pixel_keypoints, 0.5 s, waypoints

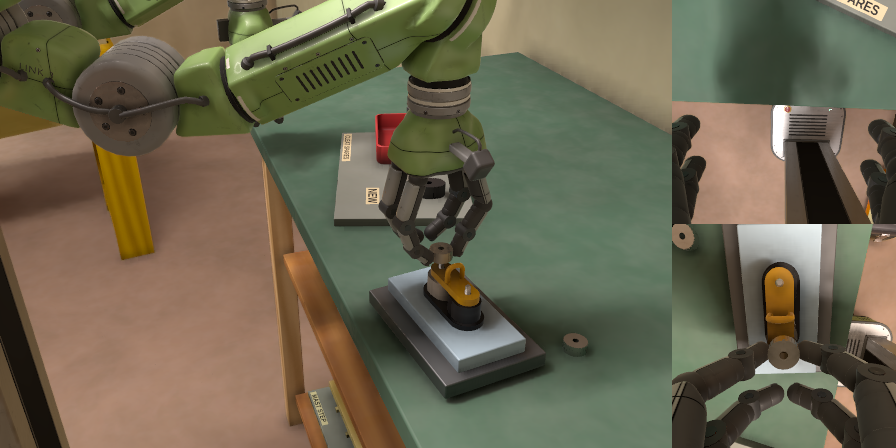R 103 17 753, 4 86 50, -92 22 -31, 19, tips 18 -17 146, 18 18 147, -18 10 144, -18 -8 143. L -128 -199 1143, 3 87 50, 30 47 -83, 126, tips 18 74 147, 18 -74 147, -18 -74 147, -18 74 147. Base. Camera 491, -3 -87 -50

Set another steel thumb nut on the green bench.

R601360497606513494587520500t500508497i500489496m500495498r500504498 L413204500 B500500500
